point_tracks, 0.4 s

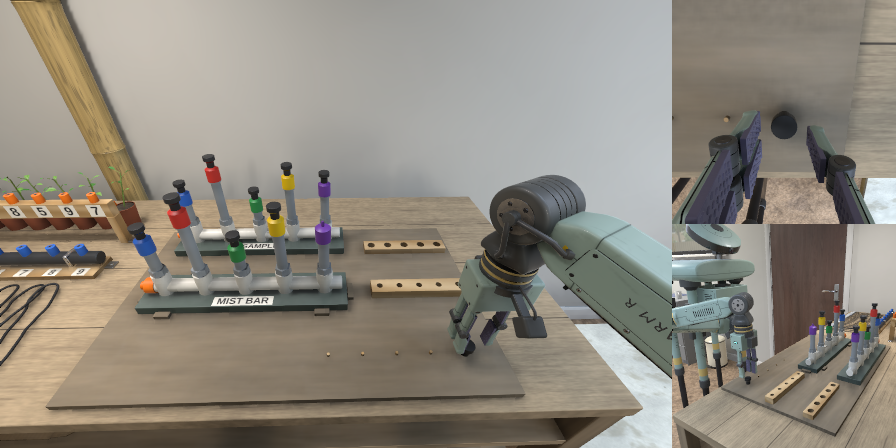R 226 183 458, 0 81 58, 100 -2 2, 39. Base. Head 0 35. Camera 481, 0 -82 -58
0: (496.7, 284.0, 0.388)
1: (454.6, 334.3, 0.457)
2: (489.9, 333.5, 0.458)
base: (0.000, 0.000, 0.000)
head: (0.003, 0.618)

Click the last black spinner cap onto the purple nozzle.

0: (493.4, 289.9, 0.396)
1: (452.5, 338.4, 0.466)
2: (487.2, 337.6, 0.467)
head: (0.004, 0.616)
